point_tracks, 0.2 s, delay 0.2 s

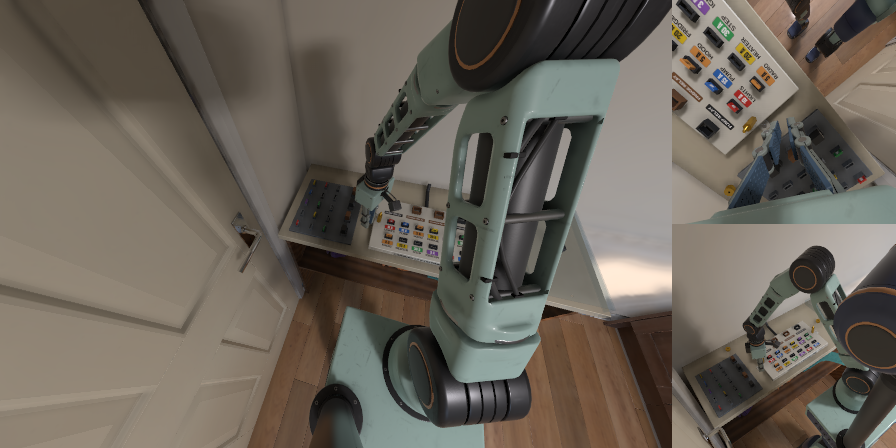R 105 -12 740, 0 54 84, -67 62 -40, 14. Base. Camera 701, 0 -54 -84
0: (371.8, 195.9, 0.639)
1: (369.8, 216.1, 0.747)
2: (363.5, 222.4, 0.733)
base: (0.000, 0.000, 0.000)

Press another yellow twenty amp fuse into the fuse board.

0: (334.6, 185.8, 0.660)
1: (339.5, 209.0, 0.763)
2: (329.7, 210.6, 0.759)
